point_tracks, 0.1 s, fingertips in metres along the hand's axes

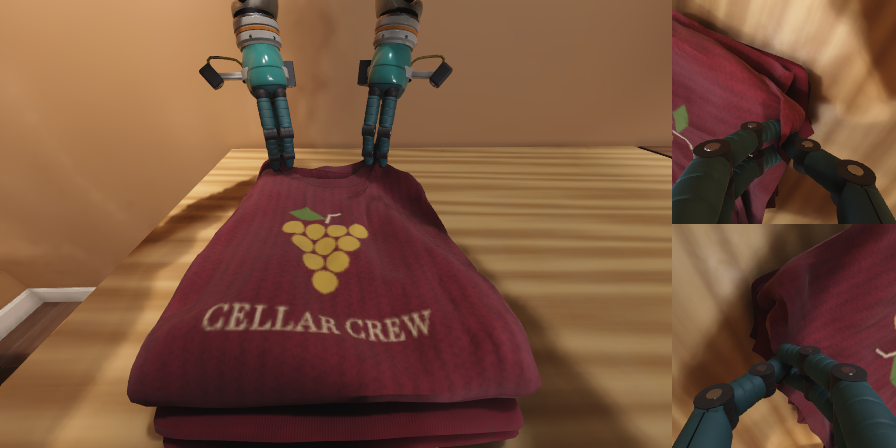R 68 -113 374, -9 92 38, -34 33 -88, 0, tips 0 -5 146, 12 2 147, -12 6 147. L -91 -107 368, 10 92 38, -33 -33 88, 0, tips 0 6 146, 12 -7 148, -12 -6 147. Base. Head 0 38. Camera 250, 0 -79 -62
0: (389.0, 70.5, 0.328)
1: (376.8, 155.0, 0.382)
2: (374.7, 155.7, 0.365)
3 thumb: (0.000, -0.005, 0.146)
4 index: (0.012, 0.002, 0.147)
5 middle: (-0.012, 0.006, 0.147)
10: (263.7, 71.7, 0.322)
11: (279.0, 157.3, 0.377)
12: (280.4, 158.2, 0.359)
13 thumb: (0.000, 0.006, 0.146)
14 index: (0.012, -0.007, 0.148)
15 middle: (-0.012, -0.006, 0.147)
base: (0.000, 0.000, 0.000)
head: (0.001, 0.664)

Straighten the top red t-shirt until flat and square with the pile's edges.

0: (388.3, 78.7, 0.335)
1: (376.4, 160.5, 0.389)
2: (374.4, 161.5, 0.372)
3 thumb: (0.000, 0.024, 0.127)
4 index: (0.012, -0.020, 0.134)
5 middle: (-0.012, -0.016, 0.135)
10: (265.1, 79.1, 0.328)
11: (279.9, 162.3, 0.383)
12: (281.3, 163.4, 0.365)
13 thumb: (0.000, -0.023, 0.127)
14 index: (0.012, 0.017, 0.134)
15 middle: (-0.012, 0.016, 0.135)
